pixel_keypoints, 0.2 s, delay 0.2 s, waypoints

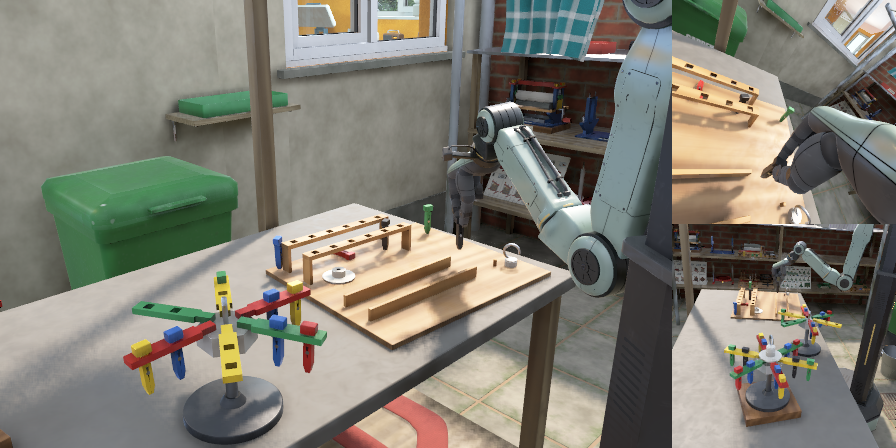R 276 -17 1345, 2 94 35, -14 -35 93, 0, tips 19 42 148, 21 70 150, 8 53 82, -13 49 73. Base. Camera 582, -2 -94 -34

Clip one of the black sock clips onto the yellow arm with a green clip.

R601396443601483442595477447t502519494i503482493m500501494r500501496 B500500500
